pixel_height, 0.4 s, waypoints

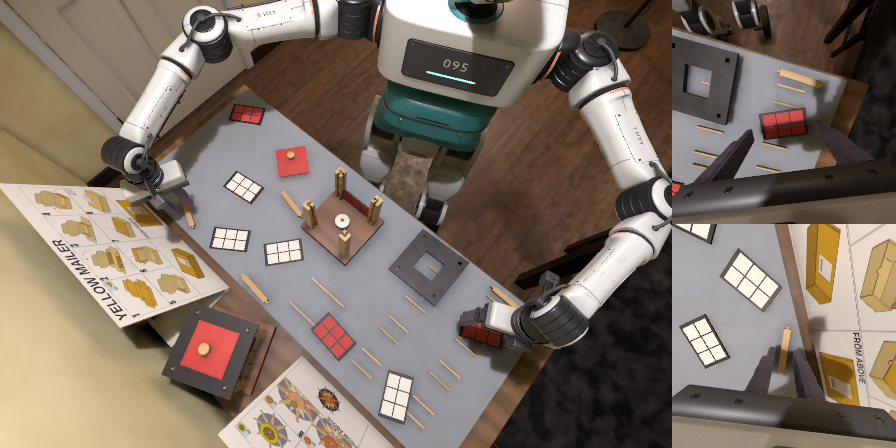R -415 842 353, 0 100 0, -91 0 -42, 32. L 337 825 44, 0 100 1, 95 0 -31, 113. Base. Camera 894, -1 94 34, 100 1 0

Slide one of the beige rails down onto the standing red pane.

R186210022 L490328068 B500500500
